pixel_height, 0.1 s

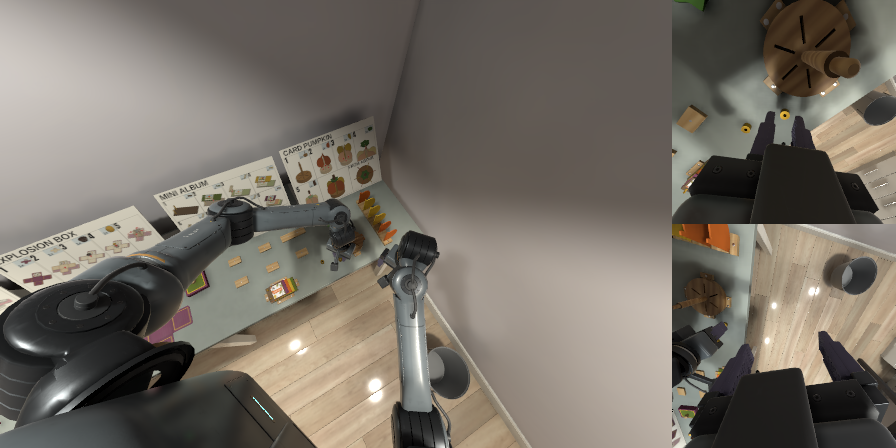R 183 698 180, 0 100 0, 79 0 -62, 94. L 19 875 293, 0 100 -1, 90 0 -44, 26. Base. Camera 924, 0 90 44, 100 0 0

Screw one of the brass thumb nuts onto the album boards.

R395271226 L340255046500500500500 B500500500
